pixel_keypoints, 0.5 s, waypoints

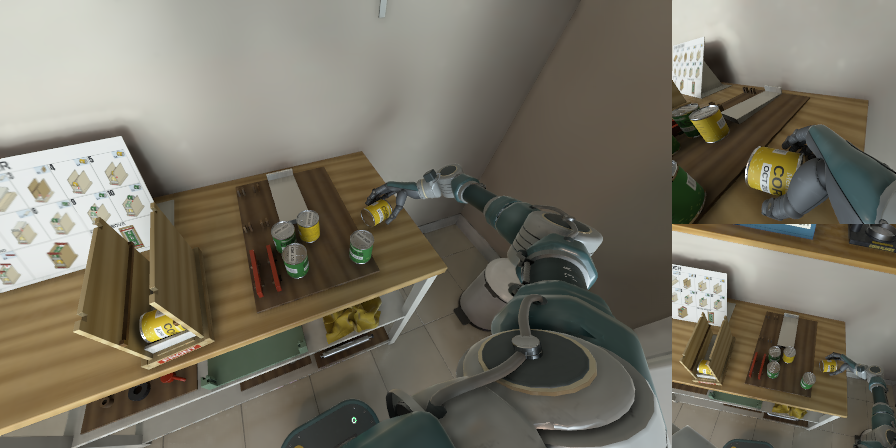R 135 -42 796, -58 75 31, -58 -65 48, 76, tips 15 1 125, 21 92 126, 4 92 126, -13 90 122, -27 92 108. Base. Head -25 50. Camera 1447, 0 -63 -77

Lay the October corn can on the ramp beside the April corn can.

R541426468546489481528474503t500501500i501499500m500499500r501501500l500501500 B500500500
